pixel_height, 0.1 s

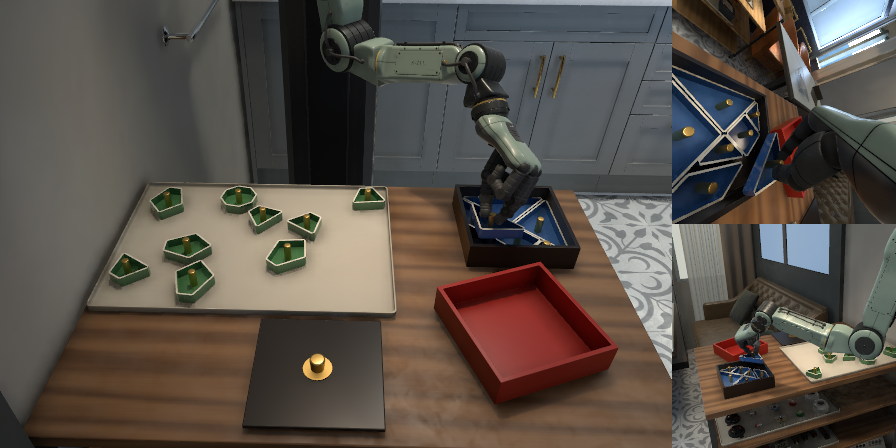R 284 609 808, -31 88 -36, 68 -6 -73, 0, tips 20 42 149, 22 69 150, 8 54 76, -13 52 67. Camera 707, 0 62 79, 100 0 0

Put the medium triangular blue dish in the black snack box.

R493212097500502499499t501509497i502491497m500499500r500500500
